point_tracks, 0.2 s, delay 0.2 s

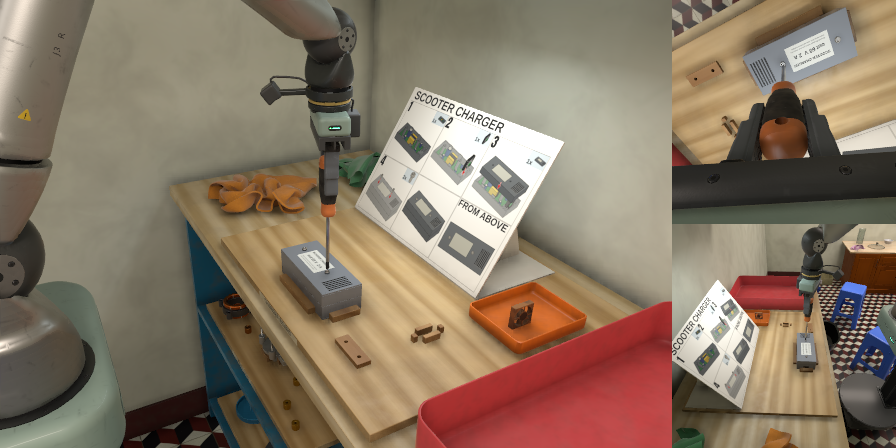R -11 -66 921, -1 89 45, -15 -45 88, 32. Camera 1391, 1 -89 -45
0: (328.4, 106.9, 0.866)
1: (330.7, 187.8, 0.898)
2: (326.1, 175.2, 0.943)

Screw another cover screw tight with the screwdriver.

0: (327.2, 106.4, 0.869)
1: (338.6, 183.4, 0.914)
2: (316.1, 178.0, 0.933)
